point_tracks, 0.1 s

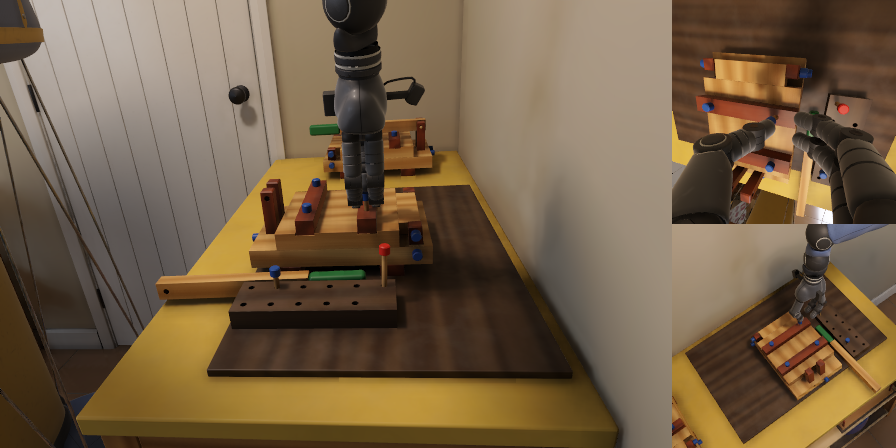R 45 -56 688, 9 80 60, -3 60 -80, 23, tips 0 -23 177, 15 22 178, -15 22 178. Base. Camera 394, -8 -91 -40
0: (360.1, 112.3, 0.617)
1: (364.1, 178.9, 0.705)
2: (364.6, 193.9, 0.671)
3: (0.000, -0.023, 0.177)
4: (0.015, 0.022, 0.178)
5: (-0.015, 0.022, 0.178)
base: (0.000, 0.000, 0.000)

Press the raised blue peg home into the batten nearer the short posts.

0: (359.8, 111.1, 0.617)
1: (363.9, 177.9, 0.706)
2: (364.4, 193.1, 0.671)
5: (-0.015, 0.023, 0.178)
